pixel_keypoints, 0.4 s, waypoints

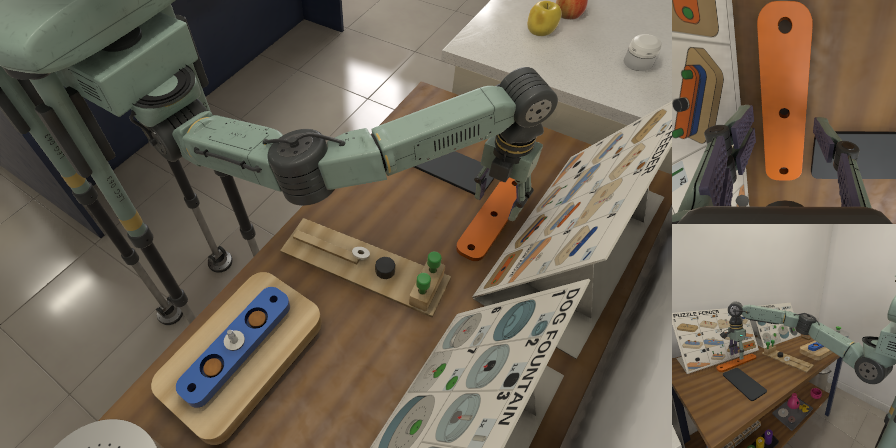R 312 -48 989, 7 60 80, -80 -44 40, 63. Base. Camera 1689, -8 -60 -80

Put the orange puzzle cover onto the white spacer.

R667418532677493529638466529 B500500500
